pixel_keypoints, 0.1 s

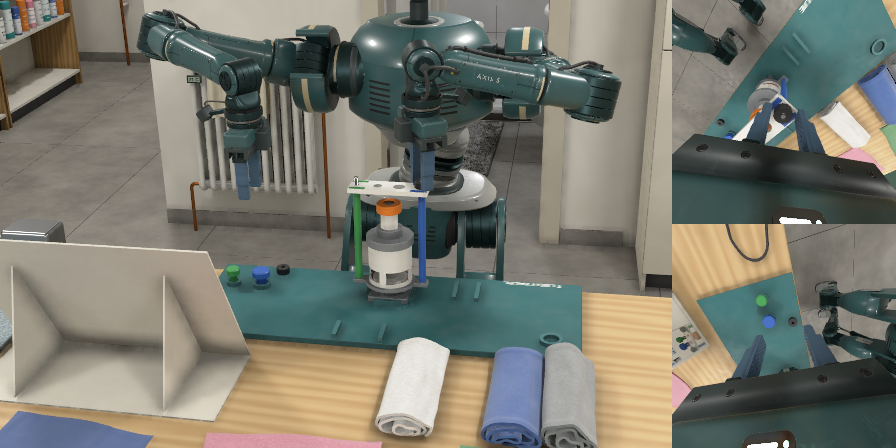R -160 -69 1896, 4 92 40, 24 -40 88, 54. L 148 -77 1763, 4 91 40, 30 37 -88, 34. Base. Camera 886, -4 -92 -40

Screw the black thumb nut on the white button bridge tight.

R408351500 L584334500596440501573427499 B500500500
